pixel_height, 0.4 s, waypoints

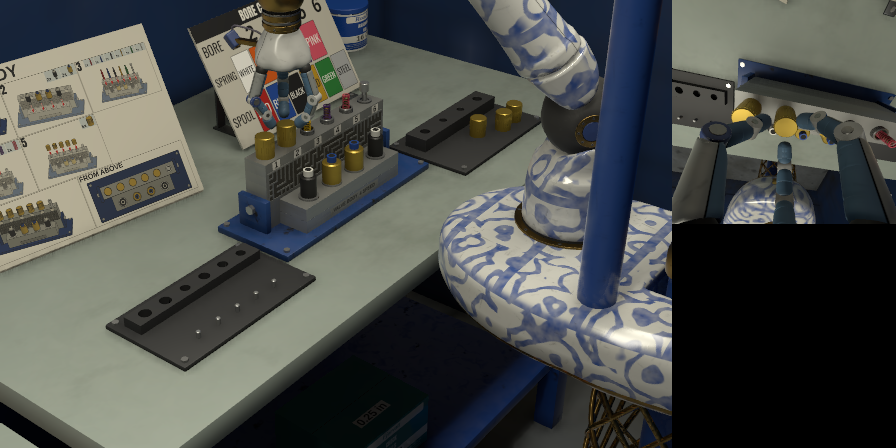R -87 758 1585, 0 100 0, 83 0 56, 34, tips 0 -25 146, 22 12 146, -21 13 146. Base. Camera 938, 0 52 86, 100 1 0

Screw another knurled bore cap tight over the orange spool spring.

R284115181501391500501t500500500i500501500m500500500 B500500500
